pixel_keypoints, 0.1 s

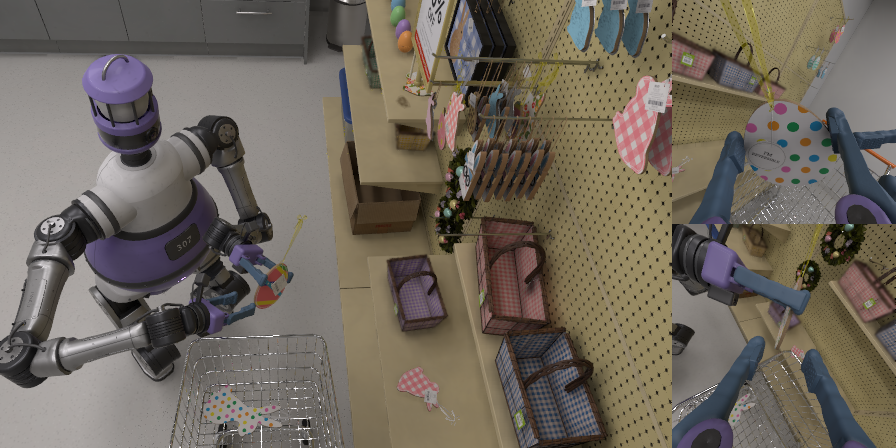R -223 187 1310, 59 -11 80, 77 37 -51, 45. L -150 132 1381, 74 51 -44, -50 -3 -87, 93. Camera 2306, 8 -58 -81

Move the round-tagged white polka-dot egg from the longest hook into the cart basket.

R367633509 L406540500426580502451577497
